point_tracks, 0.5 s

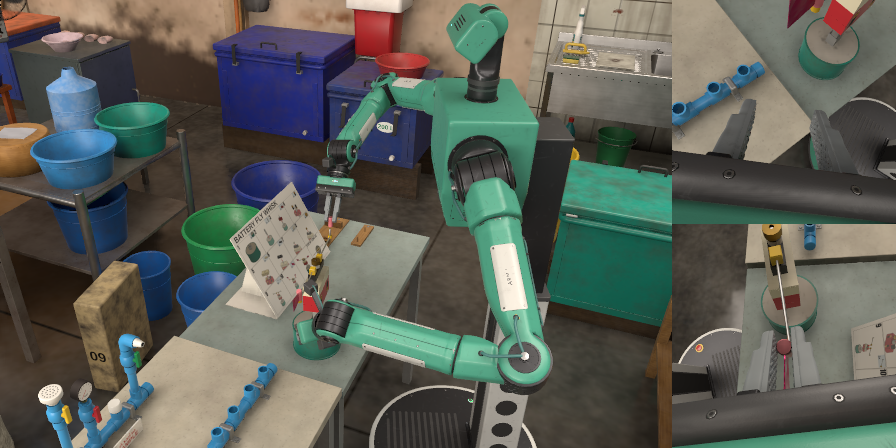R -16 -19 1857, -16 97 -20, -97 -12 21, 14. L -56 256 1477, -28 27 92, 93 -18 33, 50. Base. Camera 1277, 0 -86 -51
0: (336.2, 178.1, 1.881)
1: (335.2, 217.4, 1.854)
2: (324.2, 216.1, 1.861)
10: (324.4, 325.6, 1.366)
11: (325.1, 328.1, 1.488)
12: (297.0, 335.3, 1.465)
base: (0.000, 0.000, 0.000)

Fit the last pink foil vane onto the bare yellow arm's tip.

0: (335.5, 179.9, 1.881)
1: (334.0, 219.2, 1.855)
2: (323.7, 217.9, 1.861)
10: (324.8, 325.5, 1.366)
11: (325.4, 327.9, 1.488)
12: (297.4, 335.1, 1.465)
